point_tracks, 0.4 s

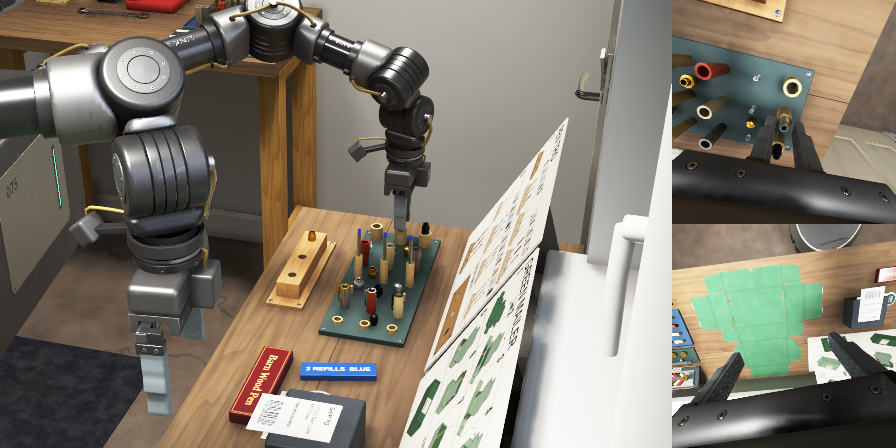R -153 135 1044, 0 87 50, 14 -49 86, 110. L 119 -9 1944, -1 87 50, 26 -48 84, 23. Base. Camera 1022, 1 -87 -50
0: (167.3, 256.5, 0.984)
1: (157.2, 405.0, 0.988)
2: (193.6, 323.8, 1.100)
10: (403.6, 158.0, 1.884)
11: (403.5, 212.2, 1.962)
12: (398.5, 223.5, 1.926)
base: (0.000, 0.000, 0.000)

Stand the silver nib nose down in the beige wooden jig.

0: (167.0, 256.6, 0.984)
1: (156.9, 405.2, 0.988)
2: (193.4, 323.8, 1.099)
10: (403.3, 161.0, 1.887)
11: (402.0, 218.0, 1.955)
12: (399.6, 223.3, 1.938)
